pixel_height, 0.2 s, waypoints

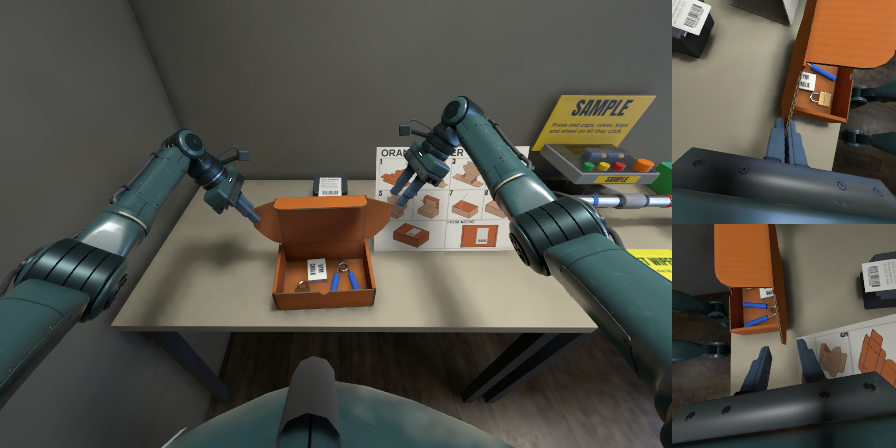R 152 388 518, -49 87 -11, -15 4 99, 36. L -200 434 493, 50 87 0, 7 -4 -100, 2. Base. Head -4 43. Camera 609, 0 68 73, 100 0 0

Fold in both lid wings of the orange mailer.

R398195219500501500500 L254217169499500501501 B500500500 E503499
